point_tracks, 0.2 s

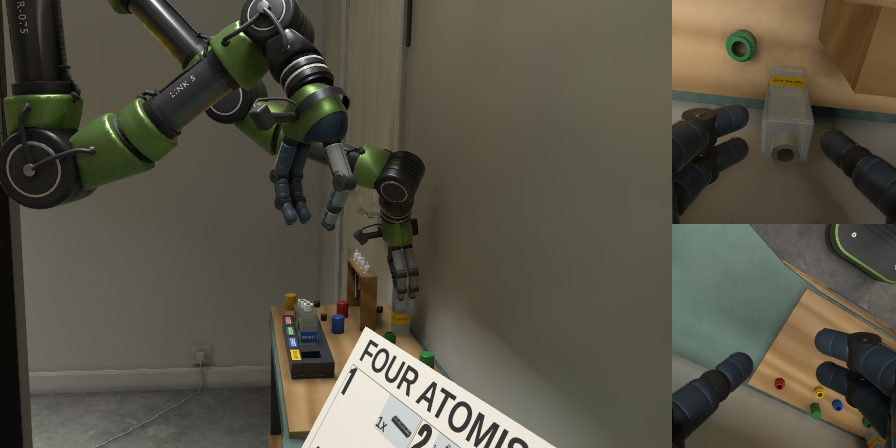R -28 -13 761, -3 99 17, -69 -14 71, 38, tips 0 -28 145, 12 27 147, -12 27 147. L 129 124 1229, 12 98 19, -17 -17 97, 43, tips 0 31 145, 12 -30 147, -12 -30 147. Base. Camera 1251, 3 -99 -16
0: (314.0, 112.0, 0.741)
1: (328.1, 215.8, 0.740)
2: (296.0, 209.6, 0.781)
3: (0.000, -0.028, 0.145)
4: (0.012, 0.027, 0.147)
5: (-0.012, 0.027, 0.147)
10: (395.0, 226.7, 1.207)
11: (396.7, 282.2, 1.260)
12: (405.4, 290.8, 1.199)
13: (0.000, 0.031, 0.145)
14: (0.012, -0.030, 0.147)
15: (-0.012, -0.030, 0.147)
base: (0.000, 0.000, 0.000)

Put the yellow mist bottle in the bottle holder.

0: (313.9, 112.0, 0.741)
1: (328.1, 215.8, 0.740)
2: (295.9, 209.6, 0.781)
10: (395.1, 229.9, 1.208)
11: (396.9, 285.3, 1.261)
12: (405.6, 294.0, 1.200)
13: (0.000, 0.030, 0.145)
